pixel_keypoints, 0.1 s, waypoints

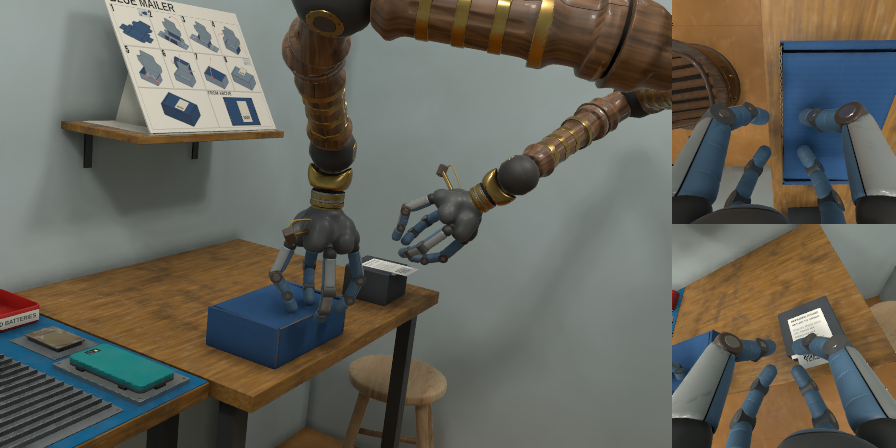R 155 46 1564, -76 51 40, 62 75 22, 38, tips 0 -29 178, 29 0 179, 0 29 179, -28 0 179. L -37 145 1290, -11 97 21, -96 -5 -27, 63, tips 0 42 179, 41 0 179, 0 -41 179, -42 1 179. Base. Camera 1309, 11 -97 -21

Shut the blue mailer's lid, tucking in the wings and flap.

R622496502567519501584550506t500500500i500500500m500500500r500501500 L486523500456618500501620500t500499500i500500500m499500500r497499501 B500500500
